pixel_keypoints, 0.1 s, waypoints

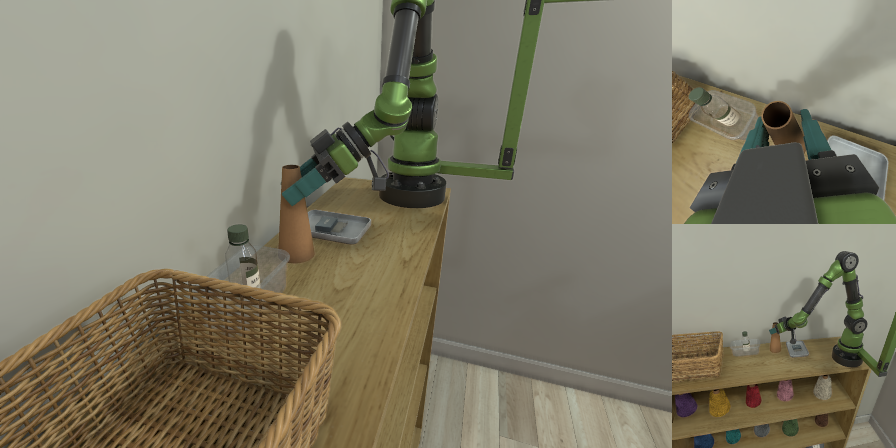R -80 -60 674, -80 59 12, -17 -41 90, 47. Camera 357, -1 -91 -42

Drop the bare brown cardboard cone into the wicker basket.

R505389502453460501451441501
